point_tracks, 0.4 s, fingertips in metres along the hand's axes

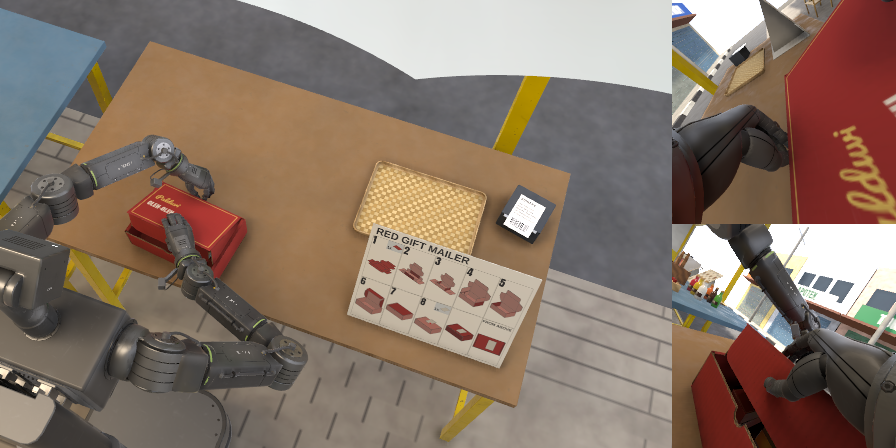R -431 25 1761, -40 -13 91, -18 -96 -22, 38, tips 20 24 104, 17 75 107, 3 75 105, -11 79 102, -23 78 91. L -376 -74 1896, -6 57 82, -99 -10 0, 2, tips 12 -32 105, 18 -46 106, 4 -47 105, -10 -47 102, -23 -49 92. Base. Camera 2533, 4 -45 -89
0: (177.1, 239.9, 1.652)
1: (171.0, 243.5, 1.768)
2: (165.6, 222.0, 1.755)
3 thumb: (0.020, 0.024, 0.104)
4 index: (0.017, 0.075, 0.107)
5 middle: (0.003, 0.075, 0.105)
6 ring: (-0.011, 0.079, 0.102)
7 little: (-0.023, 0.078, 0.091)
10: (195.1, 169.1, 1.798)
11: (195.8, 196.0, 1.896)
12: (203.9, 196.9, 1.896)
13 thumb: (0.012, -0.032, 0.105)
14 index: (0.018, -0.046, 0.106)
15 middle: (0.004, -0.047, 0.105)
16 ring: (-0.010, -0.047, 0.102)
17 little: (-0.023, -0.049, 0.092)
base: (0.000, 0.000, 0.000)

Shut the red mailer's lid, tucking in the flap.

0: (177.2, 245.0, 1.664)
1: (171.5, 249.3, 1.780)
2: (165.2, 224.1, 1.764)
3 thumb: (0.014, 0.015, 0.104)
4 index: (0.017, 0.080, 0.107)
7 little: (-0.023, 0.081, 0.090)
10: (195.1, 169.1, 1.798)
11: (195.9, 196.1, 1.897)
12: (204.0, 196.9, 1.897)
13 thumb: (0.014, -0.031, 0.105)
15 middle: (0.003, -0.047, 0.105)
16 ring: (-0.010, -0.048, 0.102)
